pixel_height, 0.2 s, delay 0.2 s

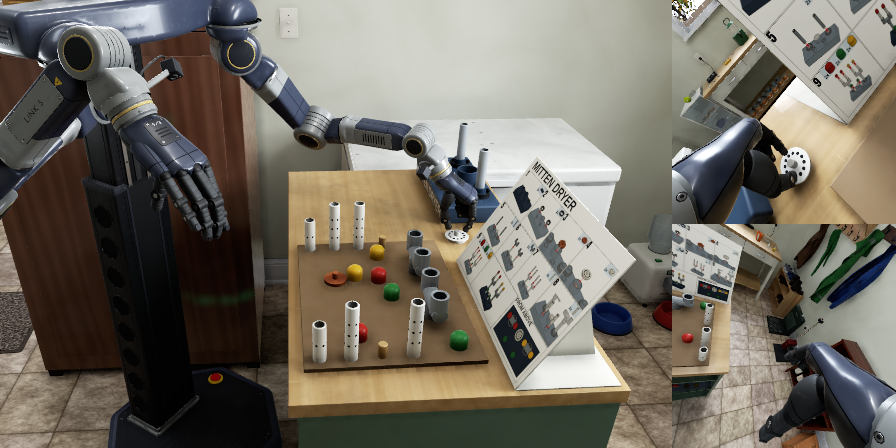R -201 386 732, 0 100 0, 86 0 -52, 96, tips 15 -12 123, 21 106 124, 4 106 125, -13 107 122, -28 104 102. L 308 719 1310, 0 100 0, -96 0 27, 14, tips 15 -26 124, 15 -68 126, 6 -43 74, -10 -40 66, -21 -40 59. Base. Camera 756, 0 48 88, 100 -1 0

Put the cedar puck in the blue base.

R186213370500500500500 L445207100500505500500t500501500i500500500m500500500r500500499l500500500 B500500500
